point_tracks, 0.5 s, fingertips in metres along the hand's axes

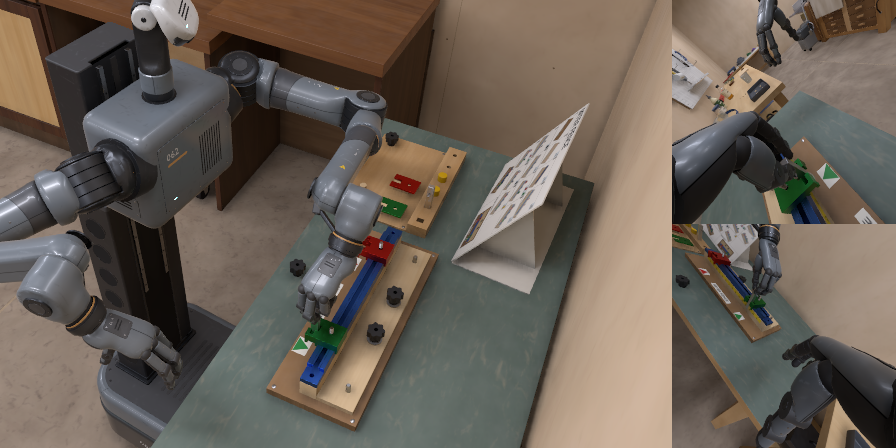R -328 232 1161, -6 71 70, 99 11 -2, 96, tips 17 -13 122, 29 106 123, 6 107 125, -18 107 121. L -39 163 1324, -7 74 67, 55 -54 64, 6, tips 17 -36 123, 25 -58 124, 6 -58 124, -14 -43 56. Camera 1179, 6 -71 -70
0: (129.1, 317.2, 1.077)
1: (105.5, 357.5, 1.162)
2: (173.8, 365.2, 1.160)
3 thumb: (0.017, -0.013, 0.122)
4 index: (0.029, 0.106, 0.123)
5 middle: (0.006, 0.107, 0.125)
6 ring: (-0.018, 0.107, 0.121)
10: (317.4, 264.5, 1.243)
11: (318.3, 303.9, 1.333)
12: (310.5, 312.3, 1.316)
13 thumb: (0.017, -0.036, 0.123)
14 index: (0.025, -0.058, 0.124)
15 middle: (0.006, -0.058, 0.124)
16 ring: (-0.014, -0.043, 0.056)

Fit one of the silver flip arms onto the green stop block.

0: (129.0, 317.2, 1.077)
1: (105.4, 357.5, 1.162)
2: (173.7, 365.1, 1.160)
4 index: (0.029, 0.106, 0.124)
10: (316.6, 275.4, 1.266)
11: (316.8, 314.7, 1.352)
12: (310.9, 321.1, 1.340)
13 thumb: (0.017, -0.045, 0.120)
14 index: (0.025, -0.053, 0.122)
15 middle: (0.006, -0.053, 0.122)
16 ring: (-0.013, -0.042, 0.057)
